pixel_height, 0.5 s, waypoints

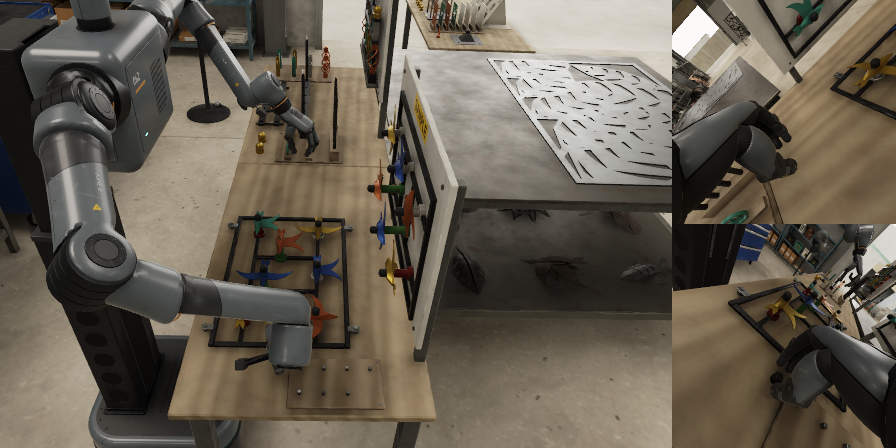R -92 889 655, -2 100 5, -18 -5 98, 26, tips 16 25 123, 25 68 125, 6 68 125, -13 40 67. L -81 777 1366, 1 100 1, -99 0 16, 26, tips 16 -26 124, 25 -68 125, 6 -68 124, -13 -40 66. Base. Camera 913, 2 62 79, 100 -4 0

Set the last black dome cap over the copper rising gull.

R277362016500500500489t500505500i500493500m500493500r500500500 L300149135500500500499t500499500i500500500m500500500r500500500 B500500500
